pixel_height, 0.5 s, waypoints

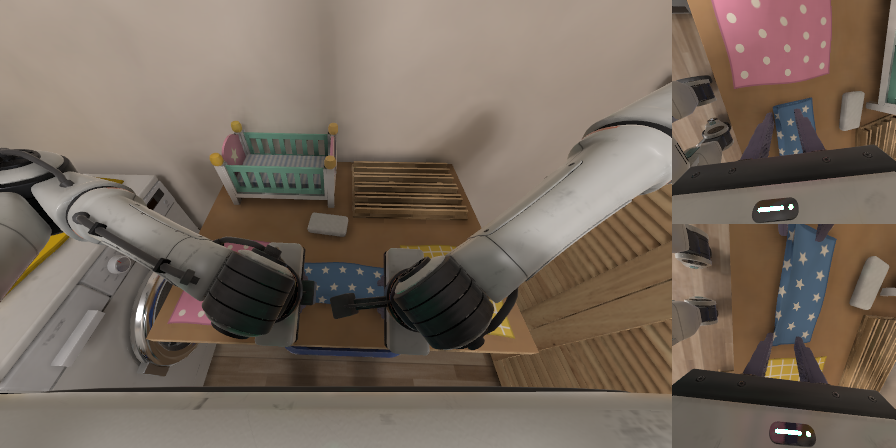R 96 437 159, 2 94 35, 5 -35 93, 40. L -72 437 170, 2 93 36, 5 -36 93, 39. Base. Head 0 52. Camera 465, 0 79 62, 100 0 0

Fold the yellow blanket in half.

R391287063487501500506 L302282064486500501506
